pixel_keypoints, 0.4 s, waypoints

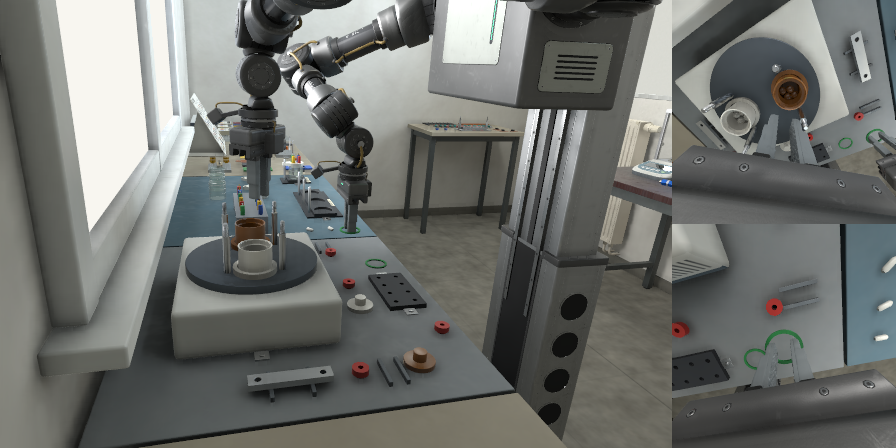R 34 4 1144, -4 94 33, -23 -33 91, 19. L -145 -62 879, -4 94 33, 46 -27 84, 18. Base. Camera 454, 4 -94 -33

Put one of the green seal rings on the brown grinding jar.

R491399426492481425487472433 L459360437465455453453468426 B501500500
